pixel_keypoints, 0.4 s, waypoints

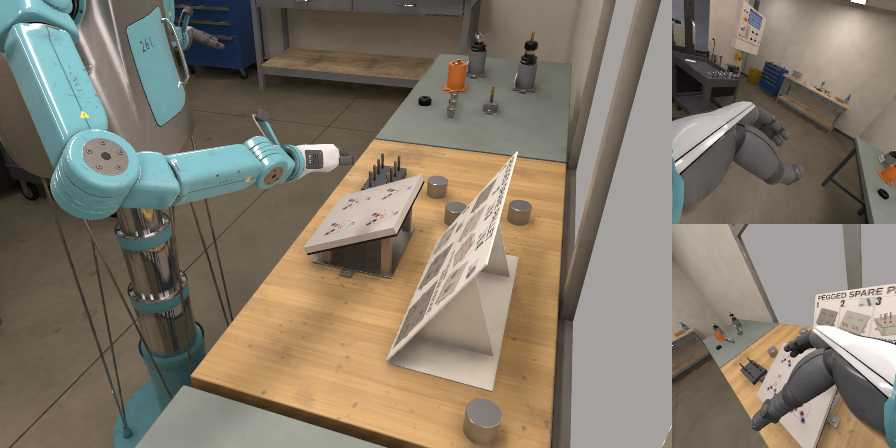R -39 -136 1122, -9 -7 99, 100 -4 9, 96, tips 15 -12 123, 21 106 124, 4 106 125. L -362 -546 1660, 78 10 62, 51 46 -72, 43, tips 15 -17 124, 21 -76 126, 4 -75 125. Base. Camera 1620, -3 -84 -53

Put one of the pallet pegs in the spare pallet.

R484395500 L358224511398234512392233504t500492500i500512500m500512500 B500500500
